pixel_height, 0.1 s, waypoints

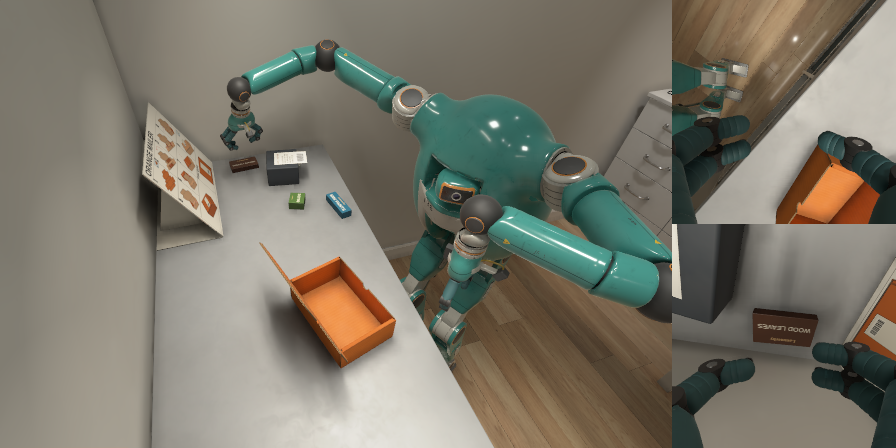R -314 713 1183, -14 96 26, -85 2 -53, 45, tips 0 -32 129, 12 30 130, -12 30 130. L 266 683 518, 1 100 0, -58 1 -82, 56, tips 0 37 135, 12 -36 136, -12 -36 135. Base. Camera 831, 1 68 74, 100 -2 0

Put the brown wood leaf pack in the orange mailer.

R238138118501514503500t500500500i500500500m500500500 L452294148500500500501t500500500i500500499m500500500 B501500500
